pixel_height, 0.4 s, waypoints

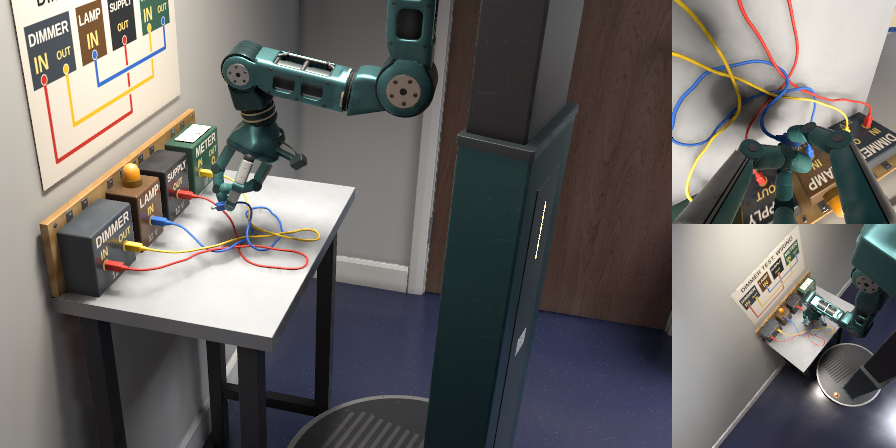R -166 594 1180, -36 90 -23, -78 -43 -45, 17, tips 0 23 124, 12 7 149, -12 7 149. Base. Camera 672, 1 47 88, 100 -3 0

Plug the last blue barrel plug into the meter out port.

R247174076501553500485t500500500i484490490m517490488 B500500500
